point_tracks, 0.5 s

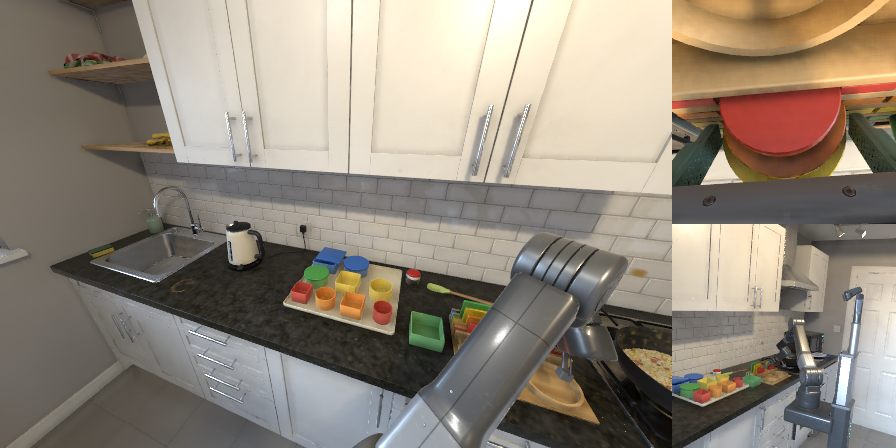R 649 362 729, 24 37 90, -94 -13 31, 110. Base. Camera 691, 0 -92 -40
0: (558.5, 337.4, 0.621)
1: (559.3, 340.0, 0.709)
2: (510.7, 328.6, 0.749)
base: (0.000, 0.000, 0.000)

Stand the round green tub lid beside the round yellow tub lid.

0: (565.8, 333.1, 0.596)
1: (565.7, 336.3, 0.684)
2: (515.1, 324.7, 0.724)
